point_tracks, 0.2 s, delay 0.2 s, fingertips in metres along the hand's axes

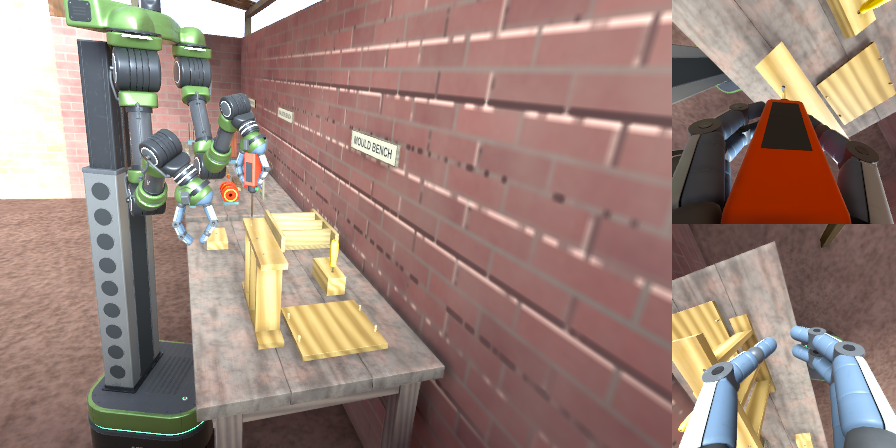R -357 35 1087, -2 98 21, -99 1 -15, 16, tips 0 -17 146, 12 16 147, -12 16 147. L -272 -145 1390, -8 94 32, 90 20 -39, 35, tips 0 26 144, 12 -26 146, -12 -26 146. Base. Camera 745, 8 -95 -31
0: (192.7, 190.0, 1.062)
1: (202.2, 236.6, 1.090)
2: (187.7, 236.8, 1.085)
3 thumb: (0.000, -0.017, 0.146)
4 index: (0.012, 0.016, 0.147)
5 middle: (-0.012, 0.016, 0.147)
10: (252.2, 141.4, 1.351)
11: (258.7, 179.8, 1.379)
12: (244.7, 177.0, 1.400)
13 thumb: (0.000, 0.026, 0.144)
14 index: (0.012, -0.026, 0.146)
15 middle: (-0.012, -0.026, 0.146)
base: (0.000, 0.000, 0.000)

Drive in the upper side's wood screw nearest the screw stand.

0: (192.6, 189.9, 1.062)
1: (202.2, 236.6, 1.090)
2: (187.6, 236.8, 1.085)
4 index: (0.012, 0.015, 0.147)
10: (252.1, 143.1, 1.353)
11: (256.8, 181.1, 1.384)
12: (246.5, 179.0, 1.400)
13 thumb: (0.000, -0.007, 0.129)
14 index: (0.012, 0.000, 0.137)
15 middle: (-0.012, 0.002, 0.136)
